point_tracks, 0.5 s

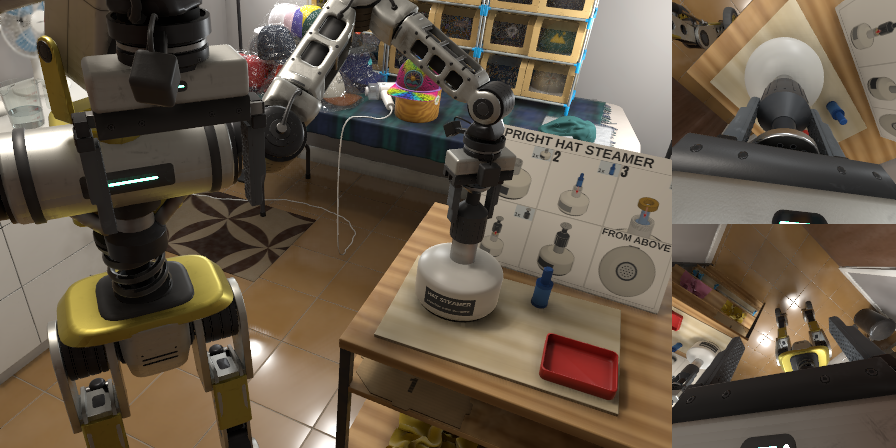R -128 -19 472, -3 84 54, -91 20 -37, 110. L 246 -21 1029, -3 84 54, 97 -11 23, 61. Base. Camera 735, 3 -84 -54
0: (163.8, 57.4, 0.408)
1: (257.0, 187.0, 0.496)
2: (100.4, 216.0, 0.448)
10: (480.8, 151.8, 0.965)
11: (489.5, 209.4, 1.039)
12: (449.0, 213.9, 1.020)
base: (0.000, 0.000, 0.000)

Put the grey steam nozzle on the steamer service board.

0: (163.4, 57.4, 0.408)
1: (256.7, 187.0, 0.496)
2: (100.1, 216.1, 0.448)
10: (481.0, 150.4, 0.963)
11: (482.0, 204.7, 1.047)
12: (457.1, 216.6, 1.008)
